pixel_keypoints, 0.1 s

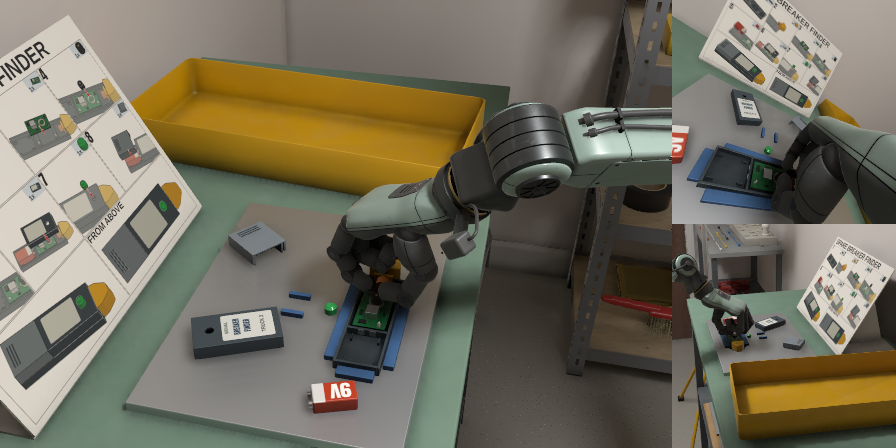R 45 78 890, -7 80 60, -82 -38 41, 0, tips 22 42 127, 25 70 130, 8 53 85, -13 48 76. Camera 600, 0 -83 -56

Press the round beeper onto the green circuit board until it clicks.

R551465495553605492526584499t500489502i499510501m500500503r500500504
